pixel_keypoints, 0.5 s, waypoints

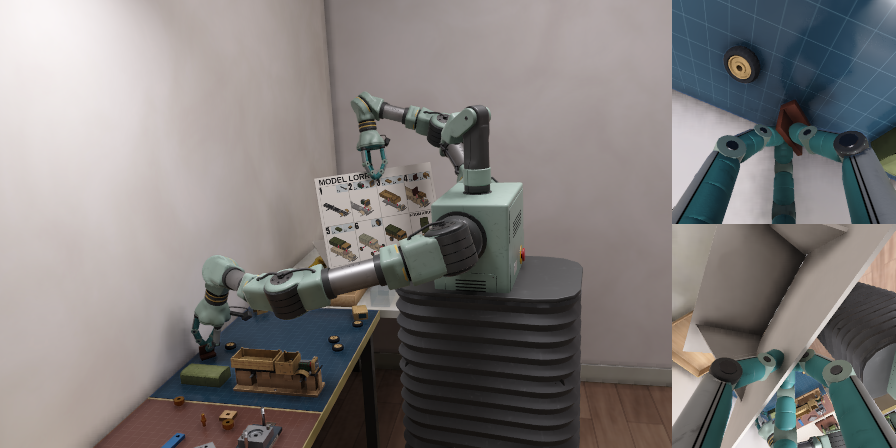R 131 -162 2007, 15 99 -2, 27 -6 -96, 0, tips 0 -8 146, 5 5 146, -5 5 146. L -352 326 1641, -25 86 44, 52 50 -69, 2, tips 0 14 146, 6 -3 146, -5 -3 146. Base. Camera 704, -8 -97 -23

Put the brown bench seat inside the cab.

R532373500536427506540424493t500523484i473483475m526483477 L378614494372676487371661500t500477486i473516476m527517475 B500500500
